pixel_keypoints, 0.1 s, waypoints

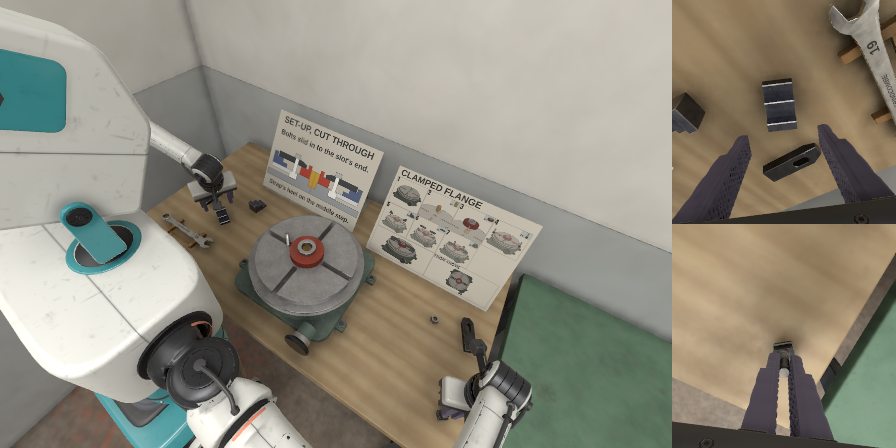R 263 430 701, -5 63 77, 97 22 -11, 10. L -407 -71 1053, -25 30 92, -87 35 -35, 72. Base. Camera 862, 6 -64 -77

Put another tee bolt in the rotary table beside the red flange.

R630748490605763490614765494 L378447500368474499395461500 B500500500
